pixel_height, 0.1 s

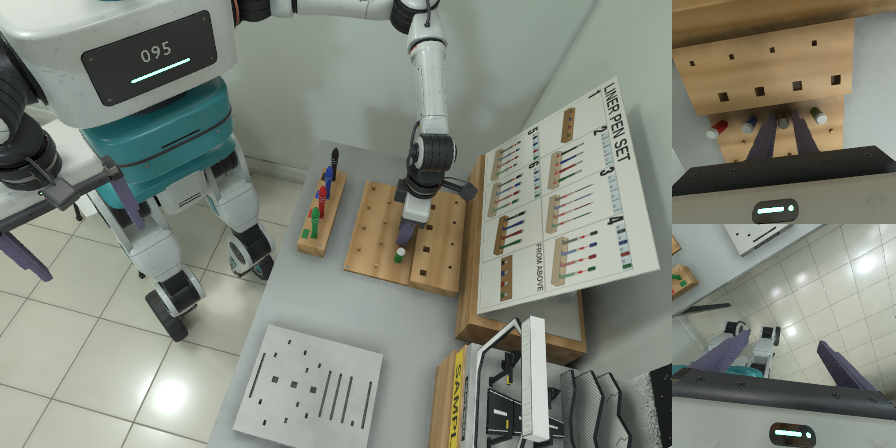R -318 555 319, 0 100 0, -75 0 -66, 128. L 211 789 511, 0 100 -1, -24 0 -97, 29. Base. Camera 817, 6 83 56, 100 -7 0

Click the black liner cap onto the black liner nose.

L403232028500500500471 B500500500
